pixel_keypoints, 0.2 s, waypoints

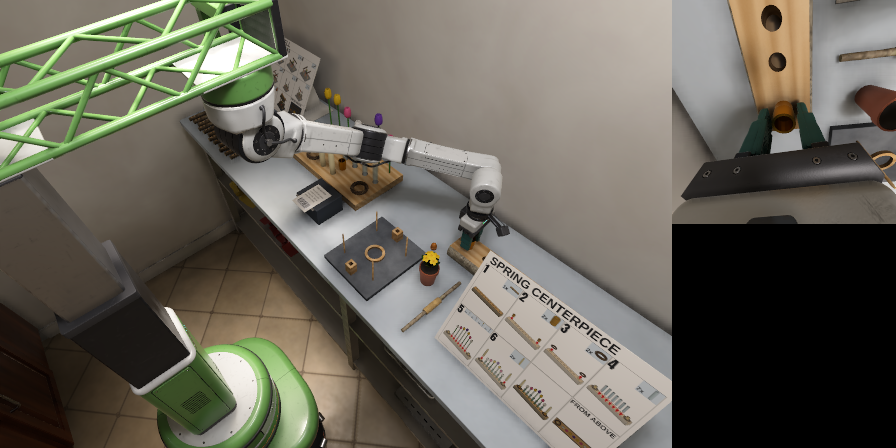R 402 50 1205, 7 65 76, -74 54 -40, 37. Base. Camera 1057, -8 -65 -76

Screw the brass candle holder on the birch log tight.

R640484500637518498627530503
